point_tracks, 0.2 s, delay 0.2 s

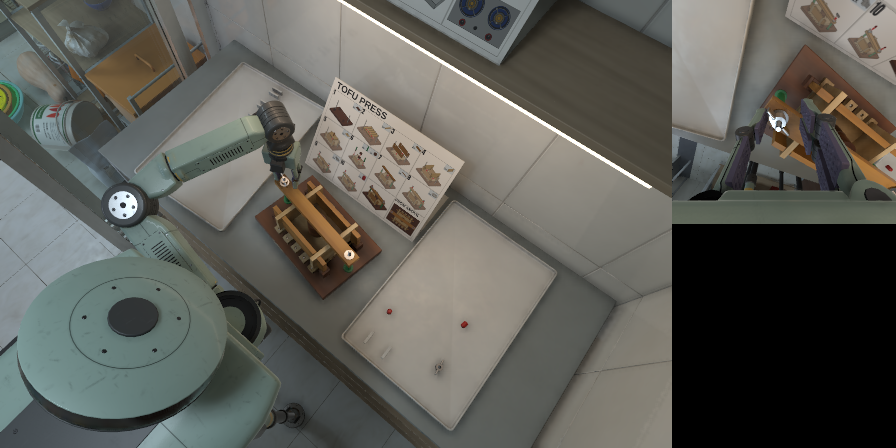R -134 -129 1196, 0 39 92, 97 22 -9, 42. Base. Camera 1212, 1 -39 -92
0: (280.9, 151.8, 1.085)
1: (274.9, 173.3, 1.198)
2: (296.8, 178.1, 1.193)
base: (0.000, 0.000, 0.000)

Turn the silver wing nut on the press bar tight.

0: (277.8, 153.5, 1.086)
1: (272.0, 174.5, 1.200)
2: (293.8, 179.4, 1.194)
